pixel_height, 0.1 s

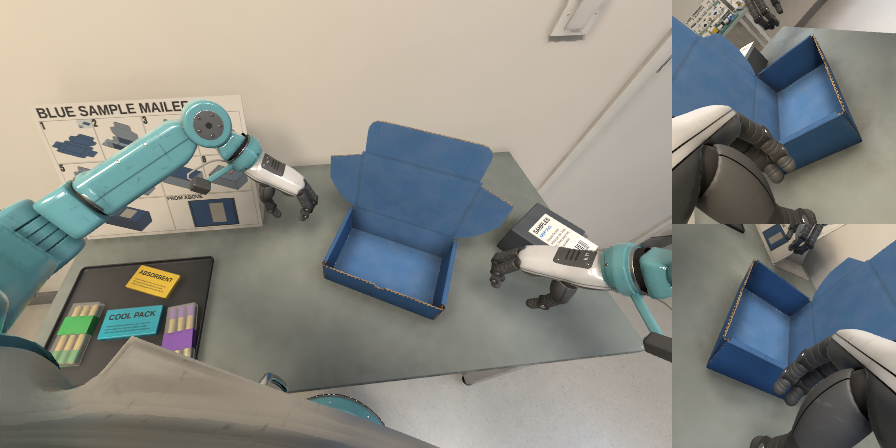R 302 448 188, 0 100 0, -73 0 68, 42, tips 15 18 124, 21 75 125, 4 75 126. L -94 450 355, 0 100 -1, -100 0 5, 37, tips 15 -21 125, 21 -73 125, 5 -73 125. Base. Head 17 54. Camera 579, 0 81 59, 100 0 0

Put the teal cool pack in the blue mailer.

R515290130t500500500i500500500 L289212129t500500500i499500500m500500500 B500500500 E504501
